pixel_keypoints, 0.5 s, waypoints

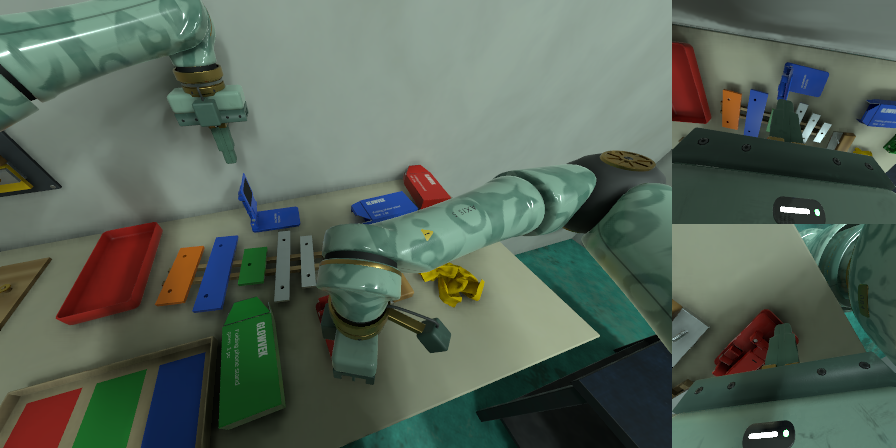R 33 205 343, 5 80 60, -17 60 -78, 0. L -216 -139 457, 0 70 71, 98 -15 14, 0. Base. Camera 1236, 0 -71 -71

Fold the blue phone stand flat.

R521633501521686506520711495 L376317535404409528392411526 B500500500
